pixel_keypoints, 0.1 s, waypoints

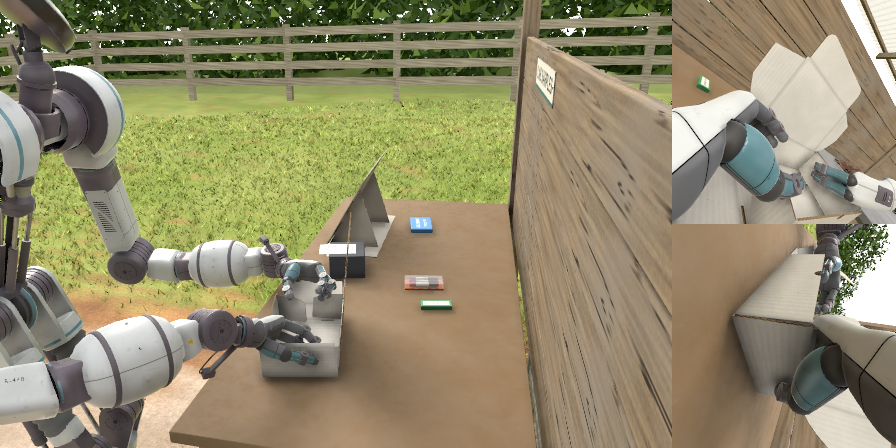R -54 292 1248, 87 48 9, 9 -35 93, 8, tips 21 47 151, 30 77 153, 7 74 153. L -81 181 1459, -3 50 -86, -97 18 14, 57, tips 28 -22 153, 30 -99 155, 7 -100 155. Base. Camera 758, -3 -94 -34

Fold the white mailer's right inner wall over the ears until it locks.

R428658500475698505477690499t504523491i499481493m500488495 L471568501453611502483603501t493504500i500500500m498501500 B500500500
